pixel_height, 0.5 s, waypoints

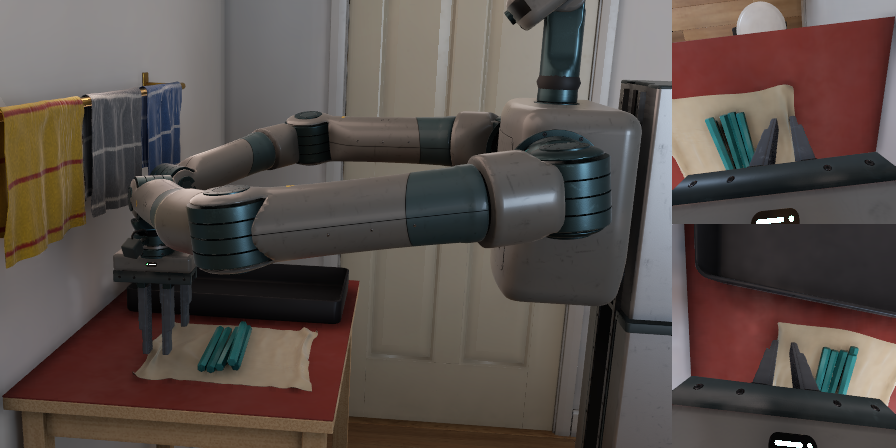R -286 512 1352, 0 100 0, 100 0 -5, 22. L -288 507 1207, 0 100 0, -100 0 4, 22. Base. Camera 539, 1 23 97, 100 -3 0

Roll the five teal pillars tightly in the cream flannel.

R175319025 L152349025500501500500 B500500500
